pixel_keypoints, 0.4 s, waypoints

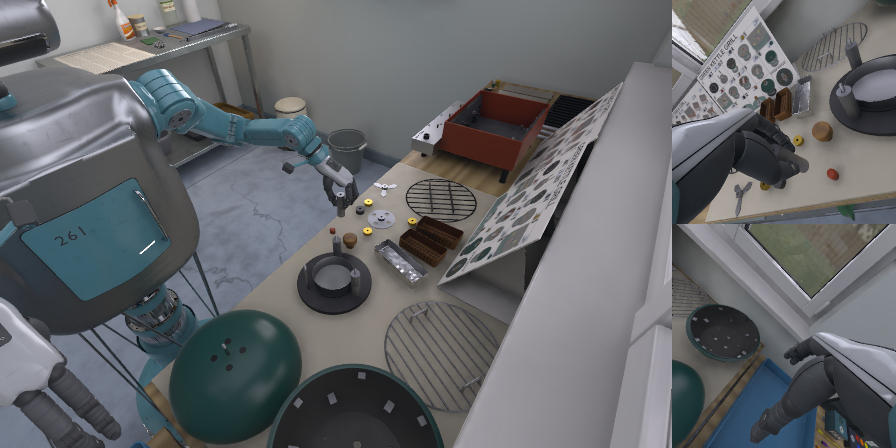R -265 176 346, 5 73 68, 78 40 -48, 96, tips 15 -12 123, 21 106 124, 4 106 125. L 12 -59 944, 5 72 69, -95 -18 27, 13, tips 16 -33 125, 24 -60 125, 6 -62 126. Base. Camera 1492, -5 -73 -68

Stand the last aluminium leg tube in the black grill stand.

R156667500 L485424390486480401492485398t501486496i499506498m500508497
